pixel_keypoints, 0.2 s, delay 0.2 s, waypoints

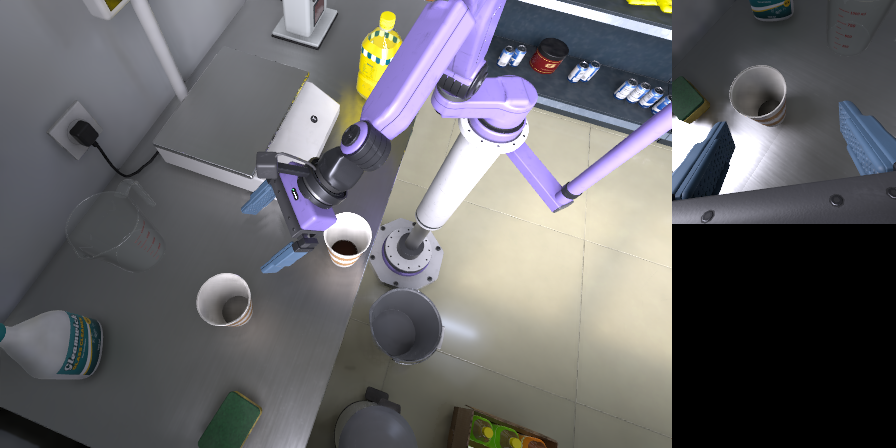R -113 18 530, -69 53 50, -38 -85 37, 94. Camera 705, 5 -41 -91

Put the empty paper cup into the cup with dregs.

R451525551418632549396537546
